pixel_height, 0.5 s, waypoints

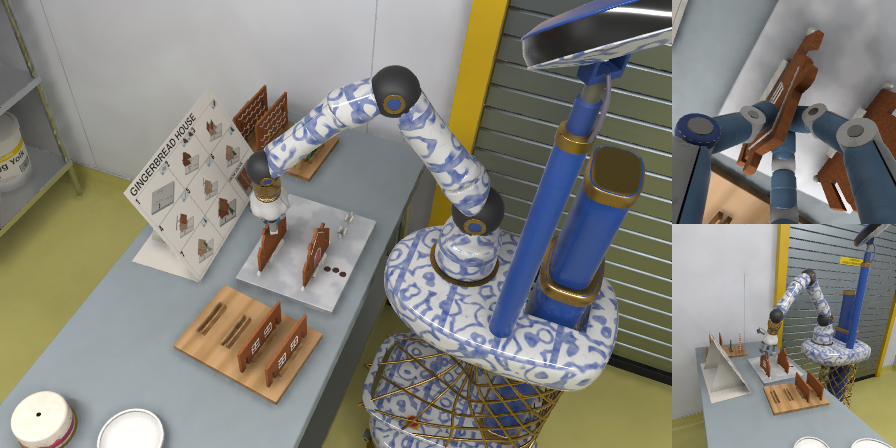R -123 1182 1062, 1 96 26, 94 8 -34, 4, tips 0 -14 147, 6 4 146, -8 4 145. Base. Camera 1313, 2 74 67, 100 -3 0

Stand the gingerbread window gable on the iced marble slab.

R272221132500500500505t500497500i503502500m497502500
